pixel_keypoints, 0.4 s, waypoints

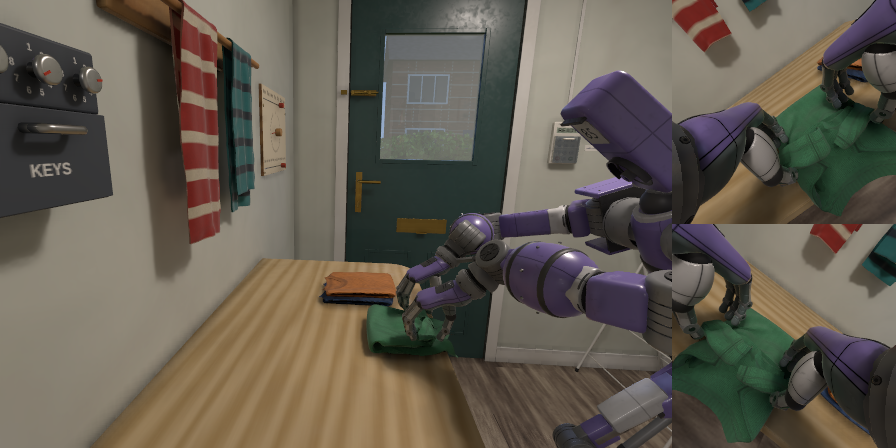R 212 217 913, -12 98 14, -99 -10 -11, 43, tips 15 18 124, 21 76 125, 4 76 125, -13 76 121. L 201 239 784, -11 95 29, 97 16 -16, 43, tips 15 -18 124, 21 -76 125, 4 -76 125, -13 -77 122. Base. Camera 449, 2 -98 -21

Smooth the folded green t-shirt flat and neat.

R587556498594624499567622497t500496500i500504500m500504500r500504500 L598585502605663499573653503t500504500i500496500m500496500r500496500 B500500500
